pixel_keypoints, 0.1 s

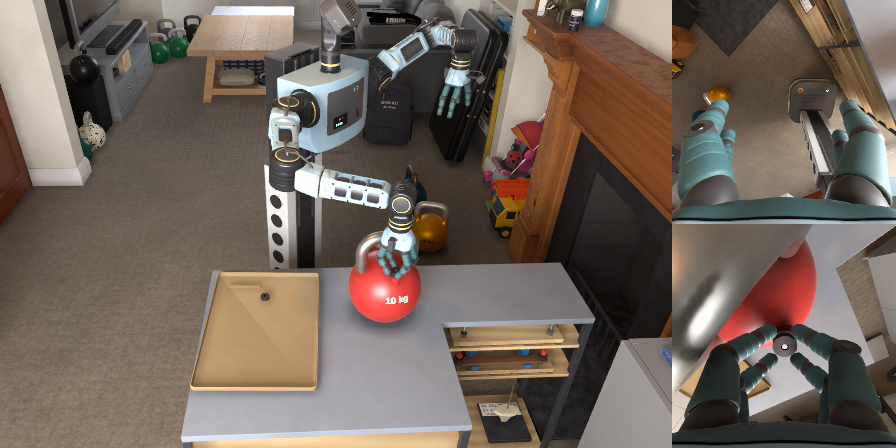R 161 120 1534, -2 83 55, 86 30 -42, 14, tips 19 -15 131, 19 16 131, -19 15 131, -19 -15 131. L 394 -391 1906, -2 83 56, -60 44 -67, 112, tips 19 66 131, 19 -66 131, -19 -66 131, -19 66 131. Base. Camera 1158, 2 -83 -56

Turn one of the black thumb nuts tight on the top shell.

R562511501555563500563568502t500505500i500495500m500494500r500505500 L621272500 B500500500
